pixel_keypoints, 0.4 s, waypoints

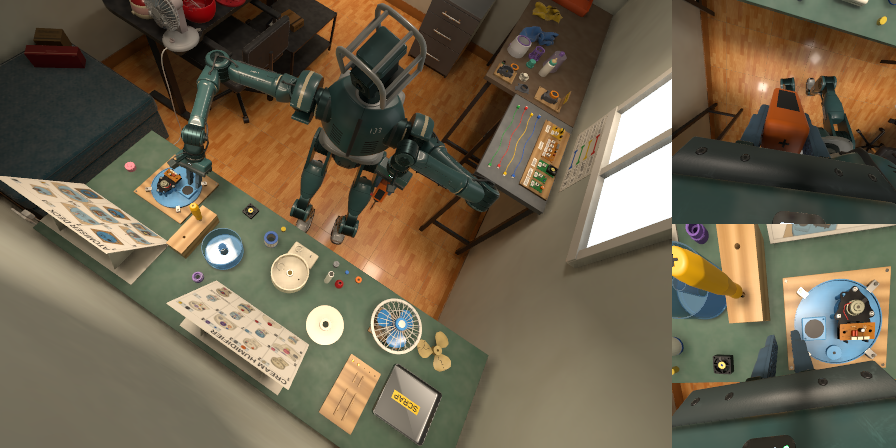R -523 -151 1202, -30 65 70, -90 -43 2, 20. L 168 -126 1137, -18 39 91, -83 -55 7, 42. Base. Camera 1273, 18 -38 -91

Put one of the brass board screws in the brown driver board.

R385450444393479467385475465 L558417499540439499553451500 B500500500
